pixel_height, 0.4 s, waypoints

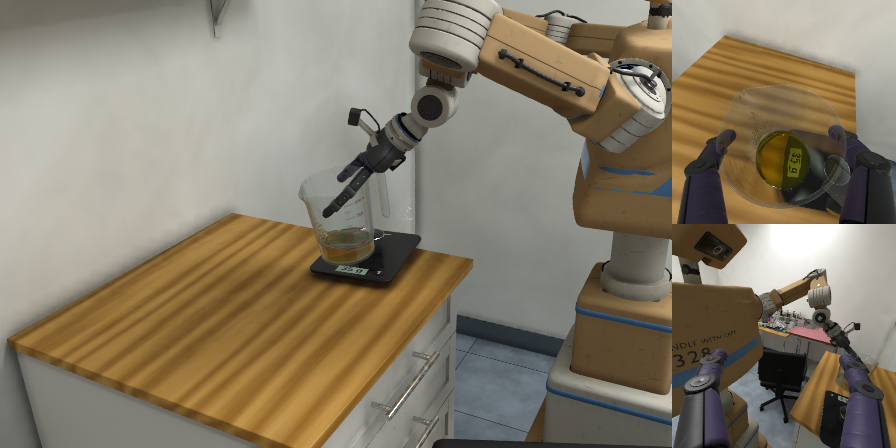R 283 250 1414, 3 7 -100, -100 -3 -3, 126, tips 0 -74 146, 0 74 147. L -17 420 1131, -69 68 24, 20 -14 97, 109, tips 0 61 147, 0 -65 148. Camera 612, -2 39 92, 100 5 0

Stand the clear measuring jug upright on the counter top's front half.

R481057363500500500500 L294228178489521513485t500461498i500552499
